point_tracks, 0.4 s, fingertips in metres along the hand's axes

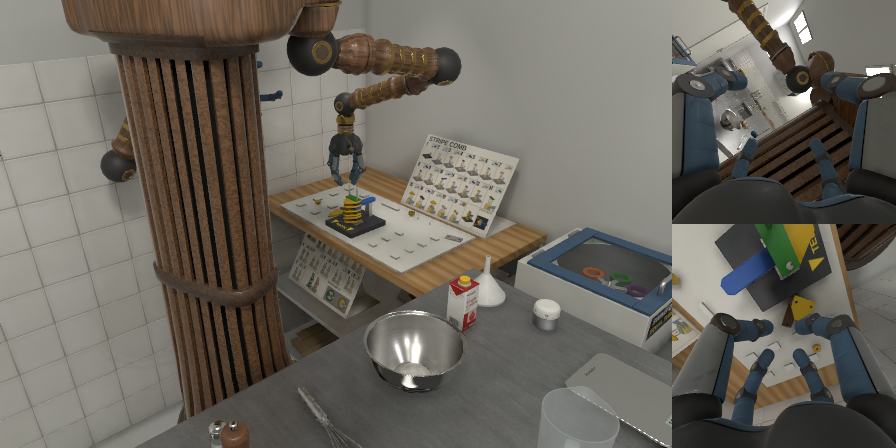R 39 -173 1948, 2 90 43, -81 -24 53, 49, tips 0 -34 179, 35 0 179, 0 34 179, -35 0 179. L -251 -431 1647, 65 2 -76, 1 -100 -1, 138, tips 0 79 179, 78 0 179, 0 -79 179, -78 0 179. Base. Camera 1714, -2 -90 -44
0: (344.8, 147.1, 1.896)
1: (352.6, 179.3, 1.930)
2: (337.8, 175.8, 1.966)
3 thumb: (0.000, -0.034, 0.179)
4 index: (0.035, 0.000, 0.179)
5 middle: (0.000, 0.034, 0.179)
6 ring: (-0.035, 0.000, 0.179)
10: (238.0, 95.3, 1.738)
11: (257.1, 64.2, 1.646)
12: (256.5, 113.5, 1.648)
13 thumb: (0.000, 0.079, 0.179)
14 index: (0.078, 0.000, 0.179)
15 middle: (0.000, -0.079, 0.179)
16 ring: (-0.078, 0.000, 0.179)
base: (0.000, 0.000, 0.000)

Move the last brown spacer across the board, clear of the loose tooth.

0: (341.7, 161.7, 1.971)
1: (347.7, 193.1, 2.000)
2: (336.6, 188.0, 2.049)
3 thumb: (0.000, -0.034, 0.178)
10: (237.9, 95.4, 1.739)
11: (257.0, 64.3, 1.647)
12: (256.4, 113.6, 1.648)
14 index: (0.079, 0.000, 0.179)
16 ring: (-0.079, 0.000, 0.179)
